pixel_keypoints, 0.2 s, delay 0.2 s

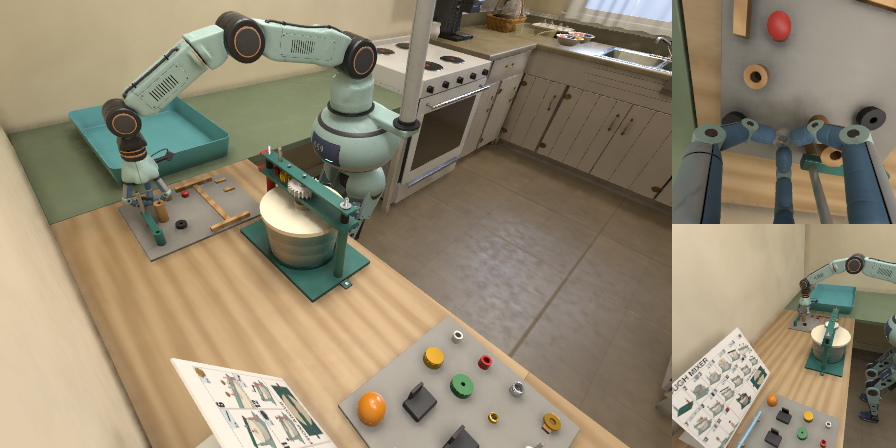R -526 -59 969, -7 76 64, 42 61 -68, 18, tips 0 -19 132, 14 8 132, -14 8 132. Base. Camera 661, 7 -76 -64

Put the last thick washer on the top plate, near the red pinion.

R315371438327429439327435448t500505497i494497496m507496495 B500500500
